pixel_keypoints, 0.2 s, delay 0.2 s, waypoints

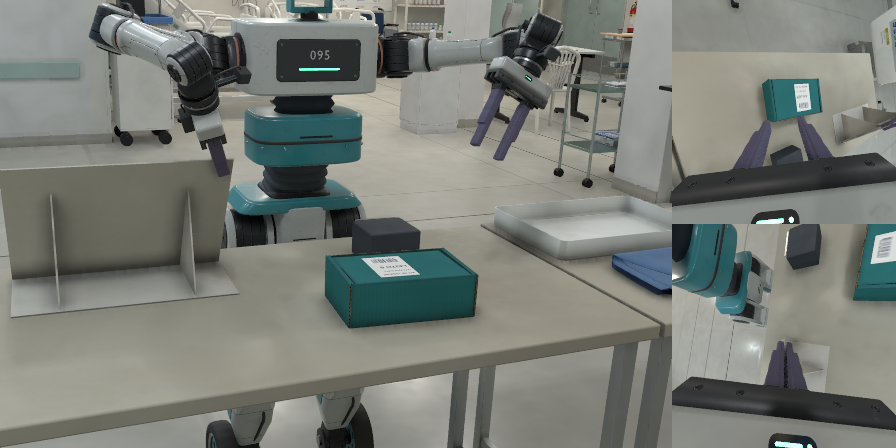R -220 -109 1562, 10 63 77, 28 73 -63, 3. L 300 -151 1584, -43 90 -8, -81 -43 -39, 50. Base. Camera 607, 3 -96 -29

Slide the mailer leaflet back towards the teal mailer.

R419345522429407519431416521 L676305500637373500664397500 B499500500
